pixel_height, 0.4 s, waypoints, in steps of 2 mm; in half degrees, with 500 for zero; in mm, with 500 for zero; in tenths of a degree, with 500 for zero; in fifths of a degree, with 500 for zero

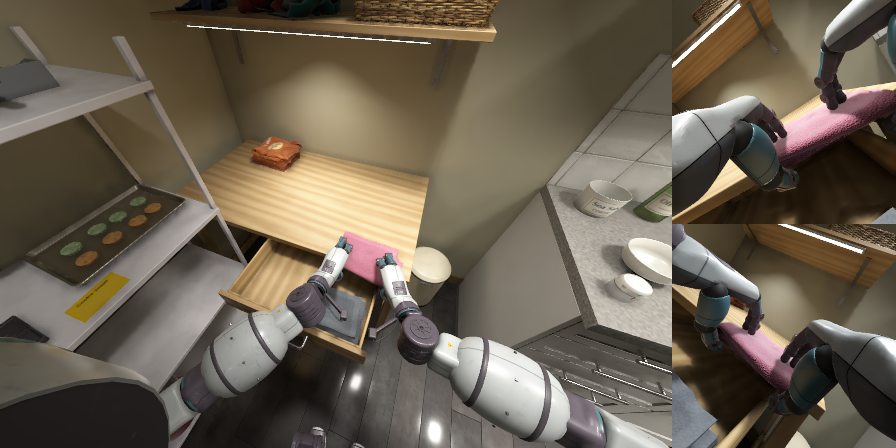R 155 676 375, -4 80 60, -4 -60 80, 63, tips 21 16 153, 30 99 155, 6 99 155. L 26 679 439, 23 78 58, -30 63 -72, 65, tips 21 -17 153, 30 -101 155, 6 -104 155. Base. Head 12 48. Camera 1506, 0 74 67, 100 0 0

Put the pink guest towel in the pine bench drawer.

R381275414500500499473t501520497i500486498m500492498 L342259413500500500501t500502500i500501500m500502500 B500500500
